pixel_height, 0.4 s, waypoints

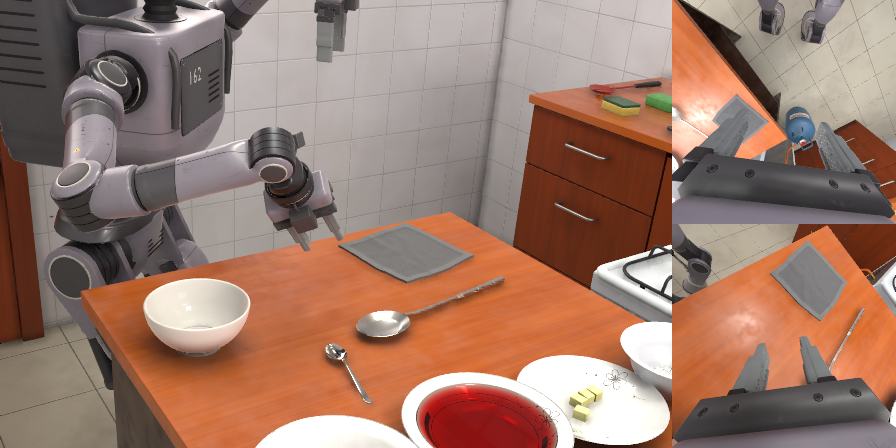R 4 537 1174, 34 79 51, 92 -39 -1, 44. L 8 328 1562, 0 100 0, 22 0 97, 94. Camera 650, 2 40 92, 100 -5 0

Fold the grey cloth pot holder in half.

R395229092507547529500 L330049322
